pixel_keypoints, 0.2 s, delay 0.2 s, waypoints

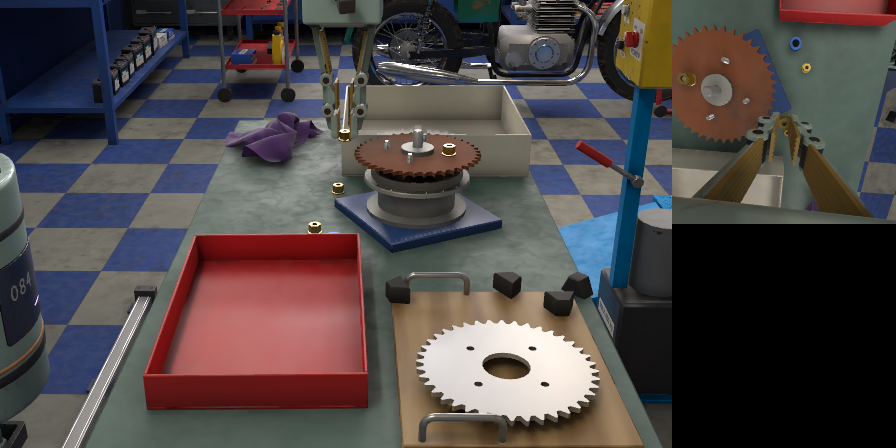R 14 -164 1382, 2 91 41, -100 -2 9, 16. Camera 561, -1 -91 -41

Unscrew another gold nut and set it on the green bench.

R490270521498379515485374526
